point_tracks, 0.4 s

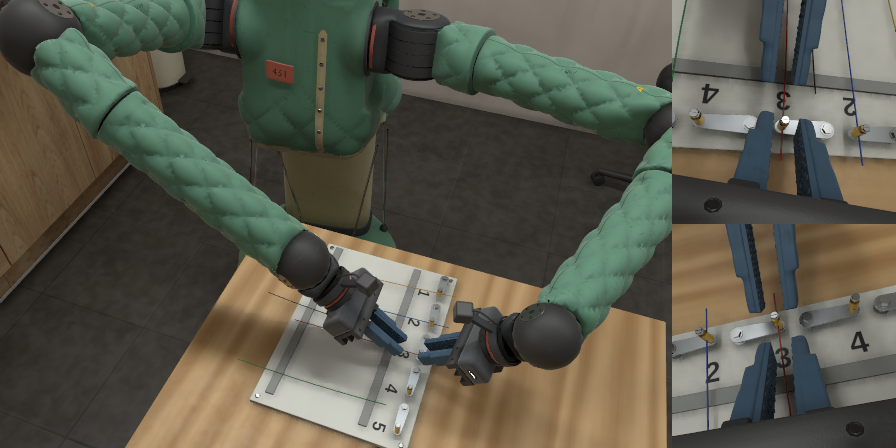R 96 188 986, 71 64 28, -35 67 -66, 14. L 148 201 973, -63 25 73, 47 -63 62, 18. Base. Camera 1679, 1 -70 -71
0: (341.6, 295.0, 0.953)
1: (398.0, 332.7, 0.997)
2: (392.0, 349.6, 0.975)
10: (491.7, 342.2, 0.885)
11: (433.7, 341.6, 0.985)
12: (424.8, 359.8, 0.961)
base: (0.000, 0.000, 0.000)

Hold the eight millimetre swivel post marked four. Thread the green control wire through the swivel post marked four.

0: (306.8, 316.8, 0.915)
1: (367.1, 354.5, 0.960)
2: (360.2, 372.7, 0.938)
10: (497.8, 359.4, 0.855)
11: (435.3, 360.5, 0.951)
12: (428.0, 380.6, 0.927)
